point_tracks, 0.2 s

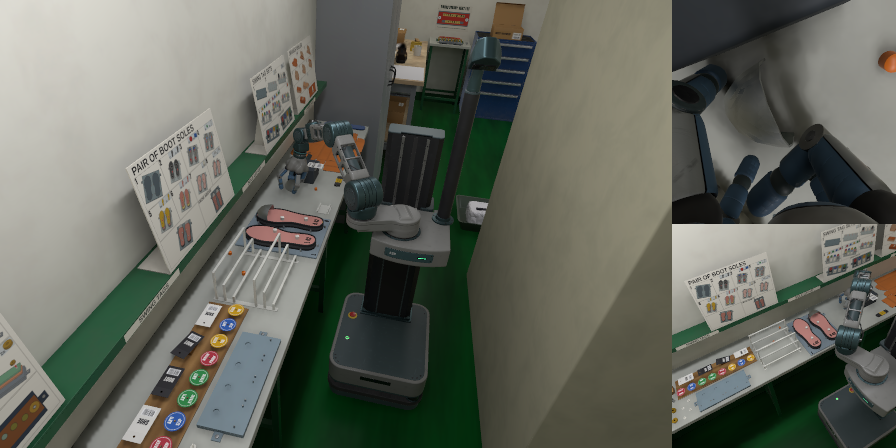R -204 -175 1979, -23 83 51, 25 56 -79, 99, tips 0 -85 158, -24 0 98, 0 33 158, -54 0 158. Base. Camera 1855, 5 -82 -56
0: (296.6, 163.1, 1.918)
1: (289.9, 180.0, 2.026)
2: (294.2, 192.2, 1.932)
3: (0.000, -0.085, 0.158)
4: (-0.024, 0.000, 0.098)
5: (0.000, 0.033, 0.158)
6: (-0.054, 0.000, 0.158)
base: (0.000, 0.000, 0.000)

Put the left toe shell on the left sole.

0: (296.6, 163.0, 1.918)
1: (290.1, 180.7, 2.020)
2: (293.9, 191.4, 1.937)
3: (0.000, -0.077, 0.158)
5: (0.000, 0.025, 0.160)
6: (-0.053, 0.000, 0.158)
